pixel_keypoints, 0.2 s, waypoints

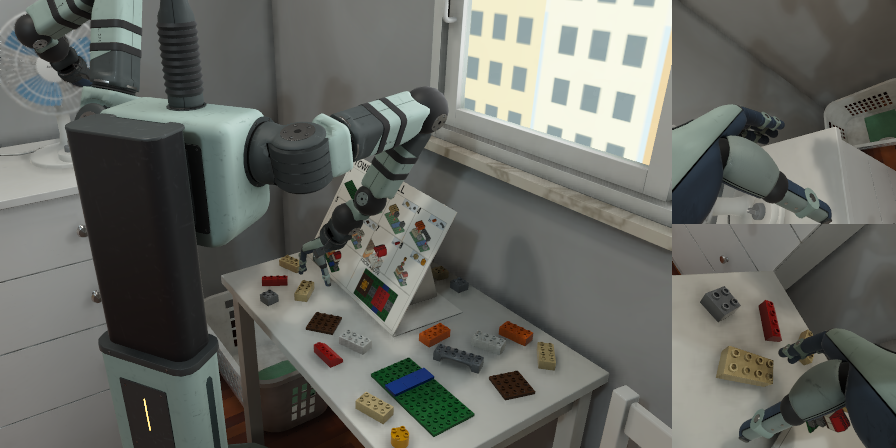R -51 122 1453, 0 90 43, -70 -31 65, 76, tips 12 -6 105, 20 81 107, 5 84 105, -8 34 55. L -558 -262 1456, 1 90 43, -41 40 -82, 81, tips 13 10 103, 18 -89 104, 3 -90 105, -11 -90 102. Base. Camera 792, -1 -90 -43

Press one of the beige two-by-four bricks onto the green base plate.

R468493531484570529456549530t500500500i500503499m500500500r500500501 L259261500 B500500500
